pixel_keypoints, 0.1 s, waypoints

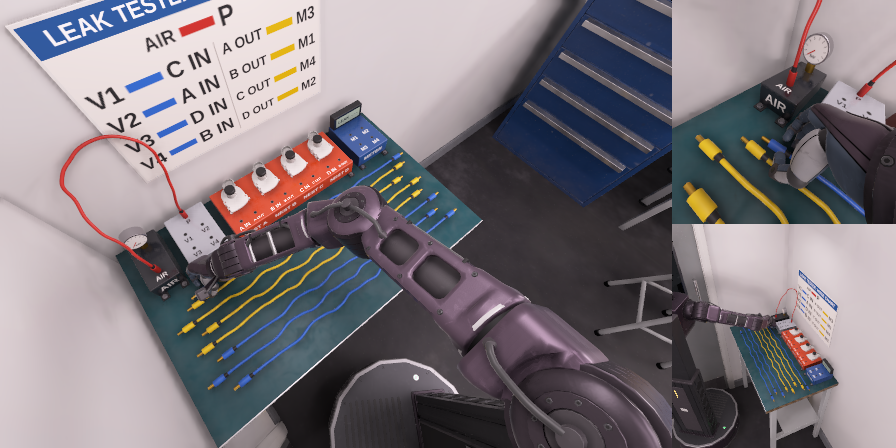R -306 151 709, -22 75 63, -80 -50 32, 9, tips 14 24 91, 15 55 92, 5 37 62, -8 34 56, -18 33 50. Base. Camera 1525, 4 -45 -89

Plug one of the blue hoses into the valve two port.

R364549515371605515364595515t500499499i500500500m500500499r500500499l500500499 B500500500
